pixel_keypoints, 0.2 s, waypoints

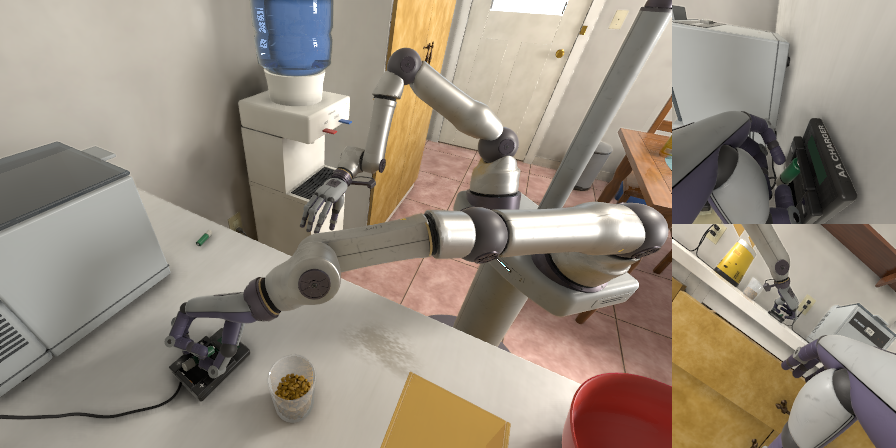R -37 9 932, -28 95 16, -40 3 -92, 106, tips 17 -12 136, 28 115 137, 6 116 138, -18 116 134. L -228 221 493, -44 89 -7, 88 41 -25, 6, tips 17 -31 113, 25 -72 114, 5 -36 98, -11 -30 87. Camera 700, 3 -79 -61

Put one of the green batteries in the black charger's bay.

R498445500t500500500i500501500m500500500r500500500 L386605474352718469341707466t500496499i499504498m500502495r500501495
